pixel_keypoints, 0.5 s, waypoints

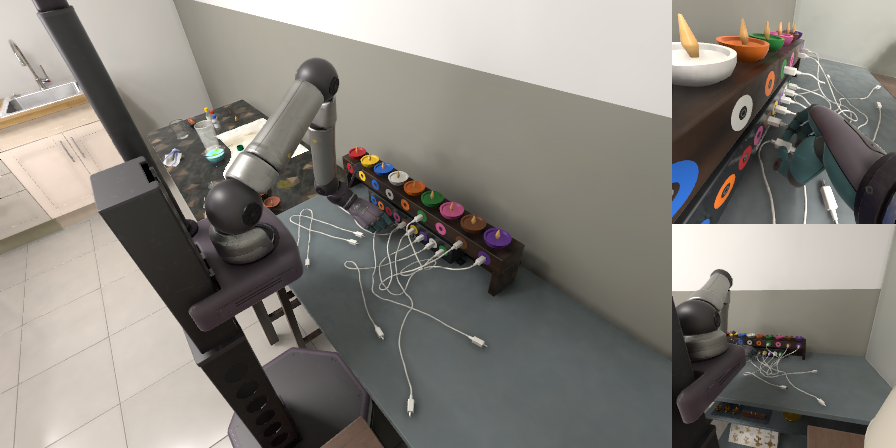R 165 3 1154, 61 48 63, 52 36 -78, 2, tips 18 34 106, 18 57 108, 6 45 62, -10 44 55, -22 42 50. Base. Camera 801, -13 -75 -65

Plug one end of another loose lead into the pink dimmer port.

R531471500550499497553501503t501511494i503488492m500500500r500500500l500500500
